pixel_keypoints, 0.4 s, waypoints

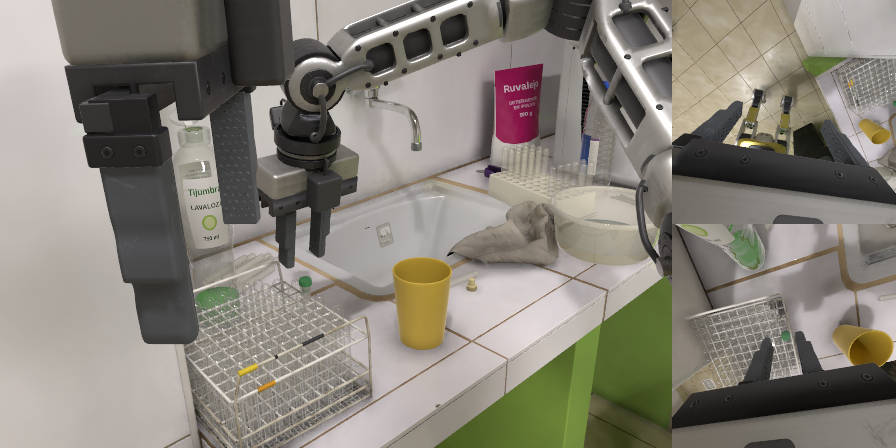R -40 31 700, -7 85 52, 80 -27 54, 32. L -60 11 287, 5 92 38, 9 -39 92, 110. Camera 447, -5 -92 -38

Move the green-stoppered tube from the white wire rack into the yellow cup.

R474441518451584517487563516
